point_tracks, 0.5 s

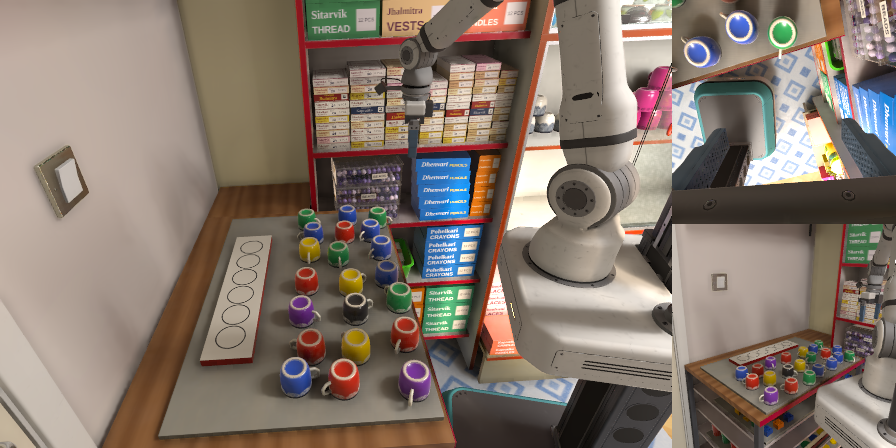R 200 -209 1031, 4 85 53, 15 -53 84, 100. Base. Camera 1441, -4 -85 -53
0: (414.1, 97.4, 0.968)
1: (411.3, 152.3, 0.981)
2: (410.8, 136.1, 1.081)
base: (0.000, 0.000, 0.000)

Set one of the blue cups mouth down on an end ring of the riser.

0: (389.3, 140.1, 0.998)
1: (390.8, 189.9, 1.024)
2: (385.3, 175.8, 1.098)
